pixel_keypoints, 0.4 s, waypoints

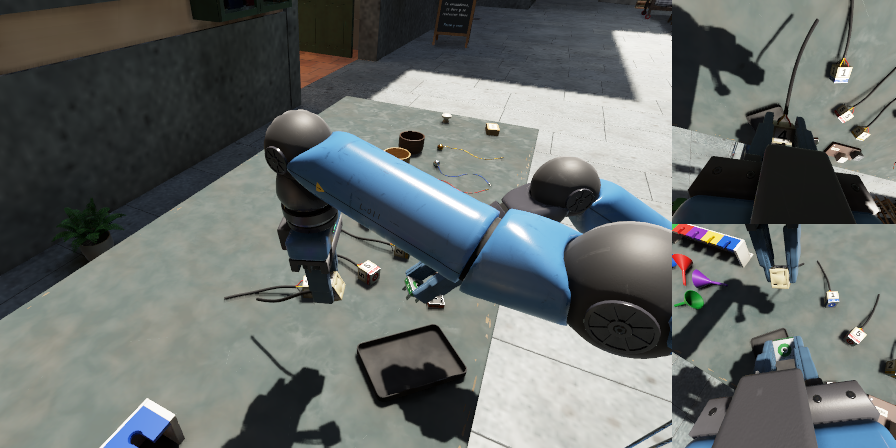R 123 86 575, -72 59 36, -13 -62 77, 28. L -14 87 572, 11 77 62, 19 -63 75, 30. Camera 550, 1 -81 -58

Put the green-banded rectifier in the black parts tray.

R647547546601644570593617551 L490545533493615525482643548
